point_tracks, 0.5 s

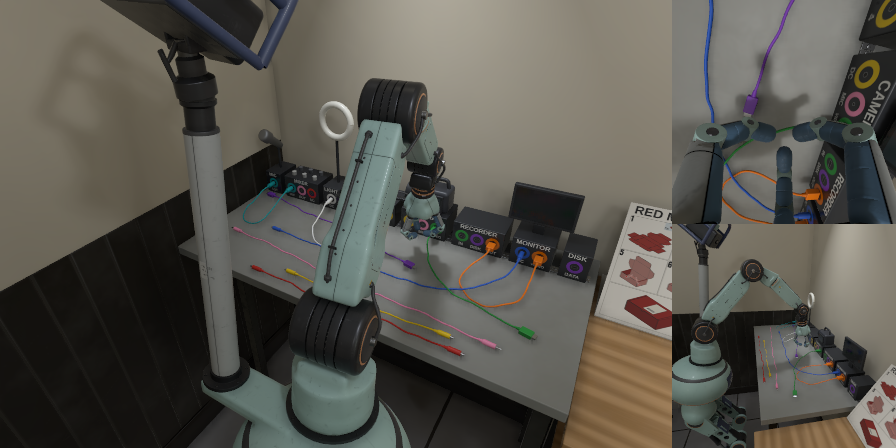R 236 28 1224, 7 74 67, 80 -44 41, 21, tips 0 -18 133, 16 9 133, -16 10 133. Base. Camera 786, -4 -84 -54
0: (420.9, 200.2, 1.144)
1: (412.9, 236.3, 1.216)
2: (423.3, 229.7, 1.233)
3: (0.000, -0.018, 0.133)
4: (0.016, 0.009, 0.133)
5: (-0.016, 0.010, 0.133)
base: (0.000, 0.000, 0.000)

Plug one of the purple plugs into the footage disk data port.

0: (415.3, 202.7, 1.145)
1: (406.5, 238.8, 1.215)
2: (420.0, 235.4, 1.223)
4: (0.017, 0.010, 0.133)
